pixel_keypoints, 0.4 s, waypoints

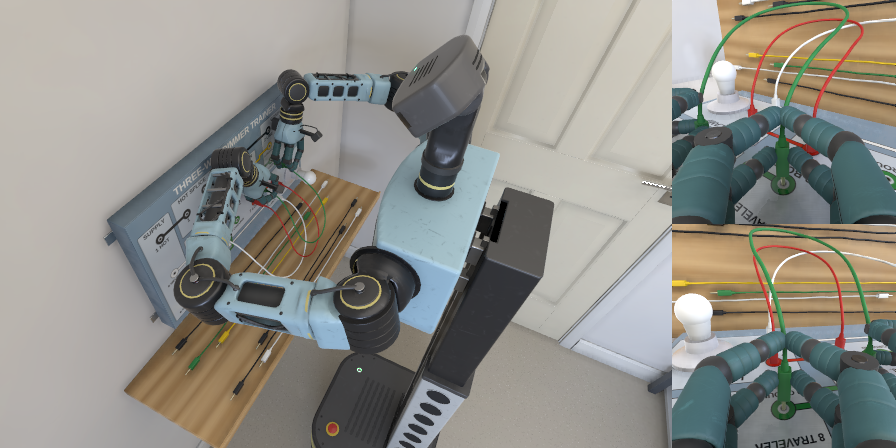R -136 -167 1131, -14 77 62, -40 53 -75, 0, tips 19 -6 130, 19 8 130, -19 12 132, -19 -12 132. L -184 -88 1082, 19 19 96, -39 91 -11, 0, tips 19 3 131, 19 -8 132, -19 -12 131, -19 10 131. Base. Camera 1016, 5 -68 -74

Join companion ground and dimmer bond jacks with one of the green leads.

R455351498453405502448412496t500505498i500492497m500489496r500510496 L415430498429455499432445499t500486492i500523487m500519491r500481491 B500500500
